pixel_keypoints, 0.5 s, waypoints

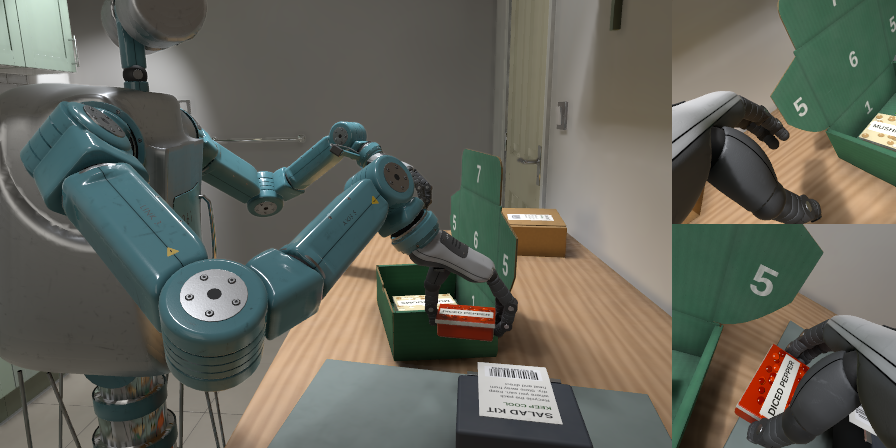R 177 131 707, 10 91 40, 95 4 -32, 70, tips 15 6 124, 21 91 125, 4 91 125. L 145 -33 1110, 15 98 -13, -90 19 39, 70, tips 15 -5 125, 21 -89 125, 4 -89 125. Base. Camera 1230, -4 -98 -21

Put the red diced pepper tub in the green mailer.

R595462629570568610619569635t500510500i500494500m500496500 L557396500548482499584471501t500500500i500500500m500500500 B500500500
